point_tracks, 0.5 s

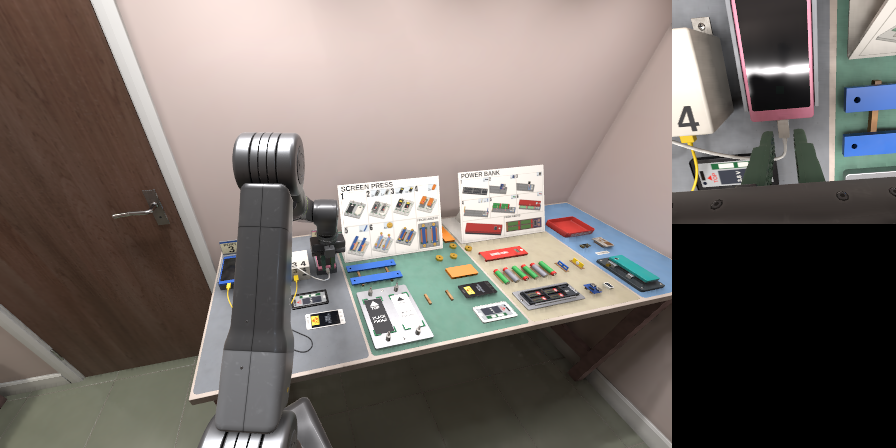R -28 147 914, 0 82 57, 98 -12 17, 19. Base. Camera 1516, 0 -82 -58
0: (326.4, 238.1, 0.845)
1: (321.6, 265.8, 0.910)
2: (332.5, 264.1, 0.917)
base: (0.000, 0.000, 0.000)

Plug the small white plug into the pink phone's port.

0: (327.7, 223.1, 0.775)
1: (316.1, 255.1, 0.837)
2: (340.3, 251.7, 0.850)
